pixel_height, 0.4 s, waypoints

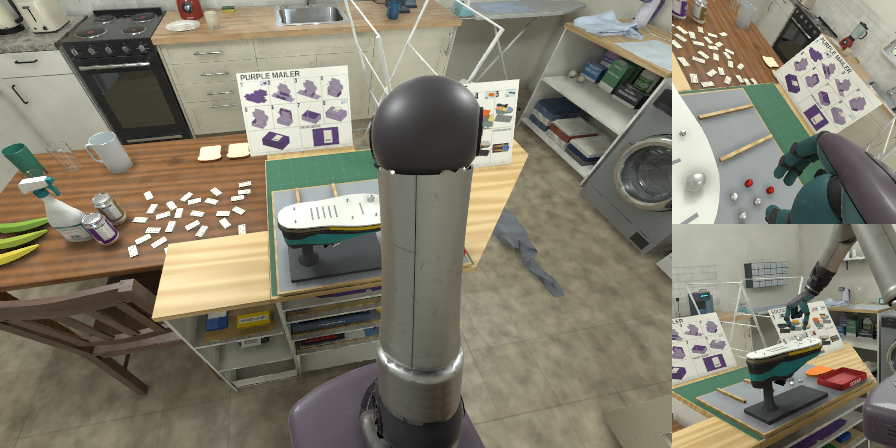R 135 507 620, 0 100 -1, -63 1 78, 28, tips 14 25 124, 23 68 125, 6 68 126, -10 41 66, -22 39 60. Base. Camera 754, 0 76 65, 100 0 0

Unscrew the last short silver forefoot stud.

R383171260500594500499t500500500i500500500m500500500l500500500 B500500500
